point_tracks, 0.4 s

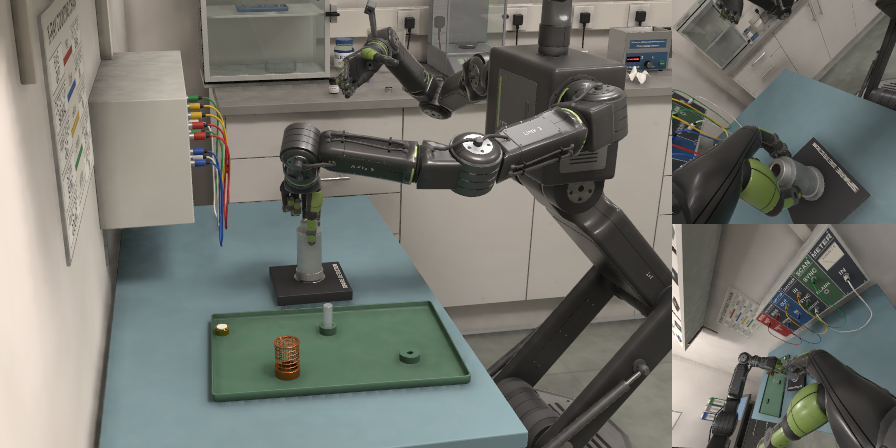R 73 -336 1930, 30 40 -87, -92 36 -16, 96, tips 15 -12 123, 21 106 124, 4 106 125, -13 107 122, -28 104 102. L -48 15 1651, -1 94 35, 2 35 -94, 38, tips 17 -19 124, 24 -71 125, 6 -73 125, -10 -42 56, -22 -42 51. Base. Camera 1519, 0 -93 -36
0: (350.9, 57.5, 2.034)
1: (392.3, 61.6, 1.939)
2: (344.1, 78.9, 1.921)
3: (0.015, -0.012, 0.123)
4: (0.021, 0.106, 0.124)
5: (0.004, 0.106, 0.125)
6: (-0.013, 0.107, 0.122)
7: (-0.028, 0.104, 0.102)
10: (309.4, 169.9, 1.609)
11: (309.6, 236.6, 1.624)
12: (309.8, 225.6, 1.678)
13: (0.017, -0.019, 0.124)
14: (0.024, -0.071, 0.125)
15: (0.006, -0.073, 0.125)
16: (-0.010, -0.042, 0.056)
17: (-0.022, -0.042, 0.051)
base: (0.000, 0.000, 0.000)

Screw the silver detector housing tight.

10: (309.2, 170.0, 1.609)
11: (309.6, 235.3, 1.630)
12: (309.7, 227.0, 1.671)
13: (0.015, -0.051, 0.115)
14: (0.022, -0.054, 0.120)
15: (0.006, -0.056, 0.120)
16: (-0.010, -0.043, 0.056)
17: (-0.021, -0.042, 0.051)
